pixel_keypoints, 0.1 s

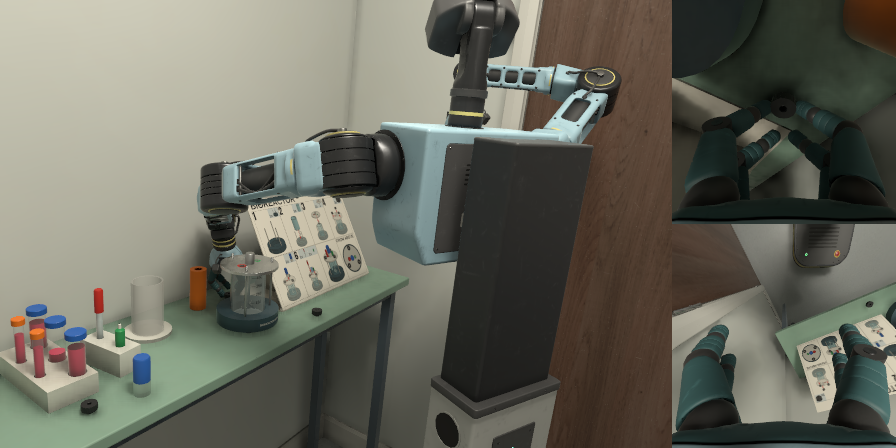R 324 -174 1354, -8 97 24, -86 6 -51, 112, tips 19 -66 131, 19 66 131, -19 66 131, -19 -66 131. L -285 177 1366, 3 89 45, -99 -2 10, 22, tips 19 18 131, 19 -20 131, -19 -11 129, -19 13 129. Base. Camera 546, 8 -97 -24

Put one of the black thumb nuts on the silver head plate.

R625334500636402500600402500 L389533497389590496399591497t500499500i500502499m500496501r500504501 B500500500
